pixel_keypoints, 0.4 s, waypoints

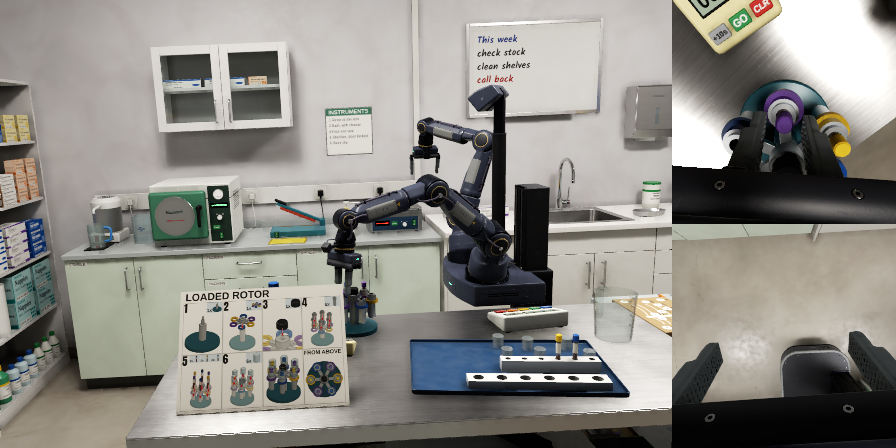R 422 -253 2613, 3 89 45, 100 -6 6, 110. L 22 208 1744, -3 99 12, -70 -11 71, 30. Base. Camera 690, -4 -98 -19

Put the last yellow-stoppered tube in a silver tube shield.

R588384500573421500600419500 L519519483511573485525579481 B500500500
